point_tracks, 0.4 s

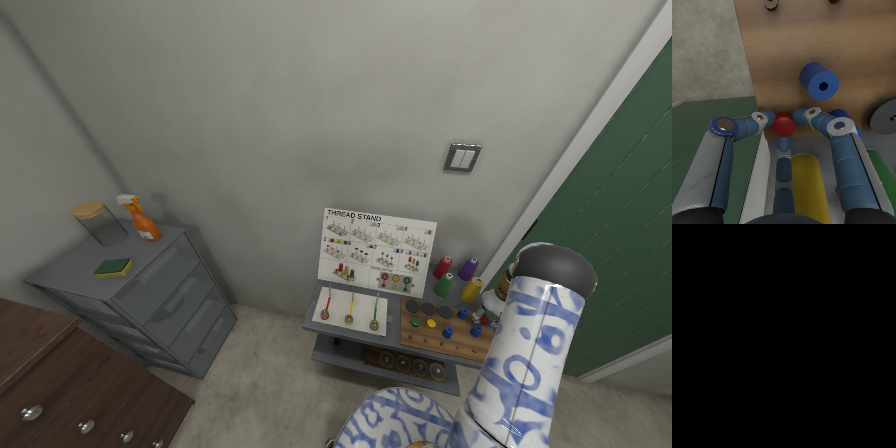R 517 332 783, -1 76 64, -68 -48 56, 24, tips 0 -20 147, 17 10 147, -17 10 147. Base. Camera 784, 0 -76 -65
0: (499.1, 299.3, 0.706)
1: (489.4, 322.5, 0.771)
2: (476.3, 313.6, 0.796)
3: (0.000, -0.020, 0.147)
4: (0.017, 0.010, 0.147)
5: (-0.017, 0.010, 0.147)
base: (0.000, 0.000, 0.000)

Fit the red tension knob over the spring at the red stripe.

0: (499.6, 296.6, 0.695)
1: (487.0, 318.6, 0.765)
2: (478.9, 313.1, 0.780)
3: (0.000, -0.005, 0.139)
4: (-0.002, -0.001, 0.135)
5: (0.002, -0.001, 0.136)
